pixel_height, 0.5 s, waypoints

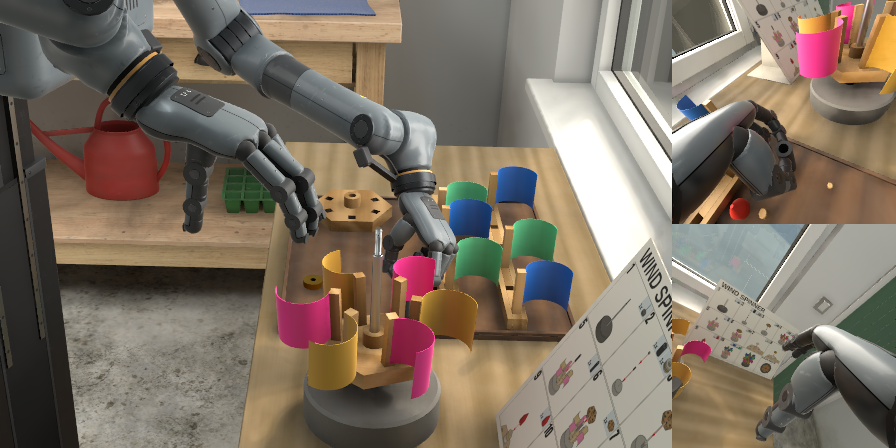R -70 433 832, 21 98 -7, 93 -22 -29, 96, tips 17 -13 122, 29 106 123, 6 107 125, -18 107 121. L 111 758 1248, -34 90 -27, -72 -7 69, 7, tips 17 -29 107, 25 -61 109, 6 -44 71, -13 -40 63. Base. Camera 812, 1 47 88, 100 -2 0

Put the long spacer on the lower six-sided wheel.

R249216379t500500500i500500500m500500500r500500500 L404283060500500500493t501495498i499508497m500500495r500499495 B500500500
